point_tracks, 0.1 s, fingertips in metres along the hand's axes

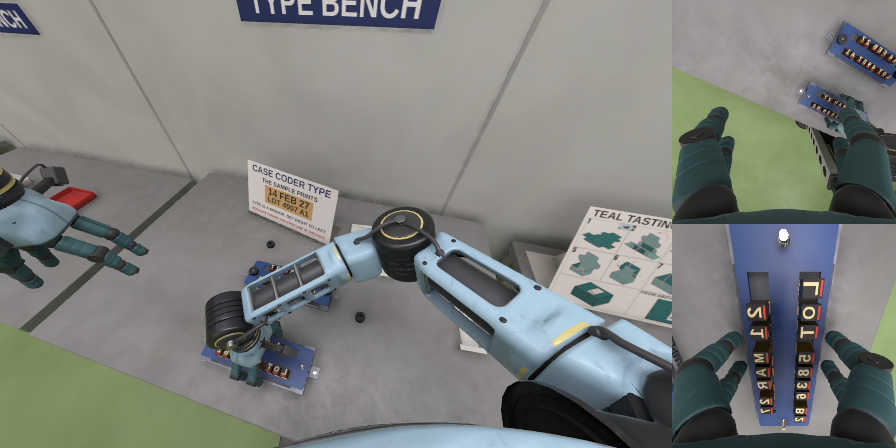R -172 301 521, 0 67 74, -26 71 -65, 87, tips 19 -52 131, 19 51 131, -19 51 131, -19 -52 131. L -389 64 352, 0 67 74, 99 -12 11, 112, tips 19 66 131, 19 -66 131, -19 -66 131, -19 66 131. Base. Camera 620, 0 -67 -74
0: (246.3, 336.9, 0.433)
1: (271.3, 328.7, 0.556)
2: (249.5, 379.1, 0.486)
3 thumb: (0.019, -0.052, 0.131)
4 index: (0.019, 0.051, 0.131)
5 middle: (-0.019, 0.051, 0.131)
6 ring: (-0.019, -0.052, 0.131)
10: (3.7, 208.4, 0.263)
11: (132.8, 257.7, 0.359)
12: (39.5, 269.7, 0.344)
13 thumb: (0.019, 0.066, 0.131)
14 index: (0.019, -0.066, 0.131)
15 middle: (-0.019, -0.066, 0.131)
16 ring: (-0.019, 0.066, 0.131)
base: (0.000, 0.000, 0.000)

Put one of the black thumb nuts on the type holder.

0: (245.3, 336.1, 0.428)
1: (270.8, 328.0, 0.552)
2: (248.6, 378.9, 0.482)
4 index: (0.019, 0.052, 0.131)
5 middle: (-0.019, 0.052, 0.131)
10: (3.9, 208.3, 0.263)
11: (132.9, 257.7, 0.359)
12: (39.6, 269.5, 0.344)
